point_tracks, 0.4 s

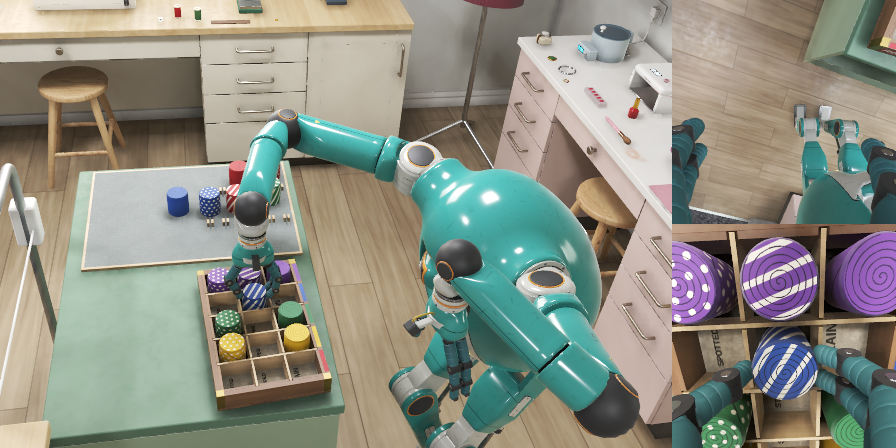R -184 151 1656, -5 78 63, 97 -12 23, 47, tips 0 -33 145, 12 32 146, -12 32 147. L 179 240 1302, -5 77 64, -43 -59 68, 126, tips 0 75 145, 12 -74 147, -12 -74 147. Base. Camera 1242, 6 -78 -63
0: (251.8, 249.7, 1.581)
1: (238.2, 292.2, 1.648)
2: (267.9, 287.9, 1.663)
3: (0.000, -0.033, 0.145)
4: (0.012, 0.032, 0.146)
5: (-0.012, 0.032, 0.147)
10: (446.5, 311.3, 1.226)
11: (415.4, 329.9, 1.352)
12: (459.0, 389.2, 1.252)
13: (0.000, 0.075, 0.145)
14: (0.012, -0.074, 0.147)
15: (-0.012, -0.074, 0.147)
base: (0.000, 0.000, 0.000)

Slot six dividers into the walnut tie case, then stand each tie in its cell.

0: (251.9, 251.2, 1.583)
1: (238.1, 293.6, 1.651)
2: (268.1, 289.2, 1.666)
3: (0.000, -0.034, 0.145)
4: (0.012, 0.034, 0.146)
5: (-0.012, 0.033, 0.147)
10: (446.5, 311.4, 1.226)
11: (415.4, 329.9, 1.352)
12: (458.9, 389.2, 1.252)
